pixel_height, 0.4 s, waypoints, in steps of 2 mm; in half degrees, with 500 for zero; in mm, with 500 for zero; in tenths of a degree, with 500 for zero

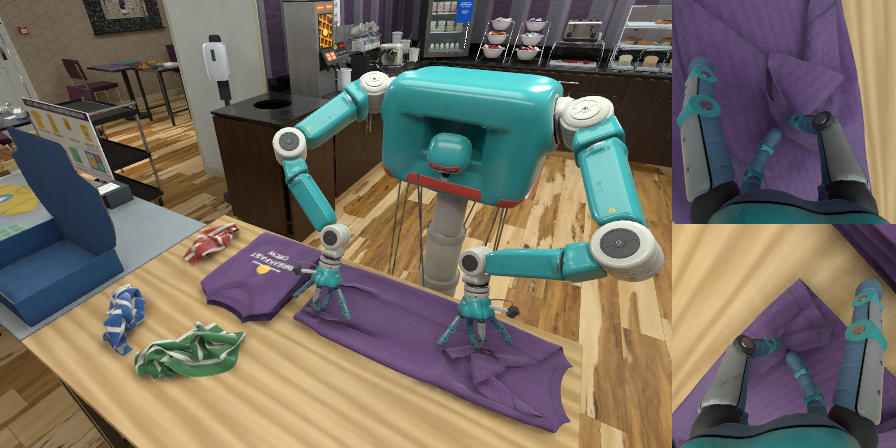R -61 755 713, -22 90 -38, 47 44 77, 10, tips 0 -12 121, 88 0 115, 0 12 121, -89 0 115. L 333 752 579, -1 89 -46, -1 -46 -89, 10, tips 0 12 122, 86 0 116, 0 -12 121, -87 0 116. Base. Camera 1590, -1 55 84, 100 2 0

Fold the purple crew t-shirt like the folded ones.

R320307418504500498531t500484501i505500496m500516502r492500494 L474342420505502500530t500516501i510500493m500485502r493500495
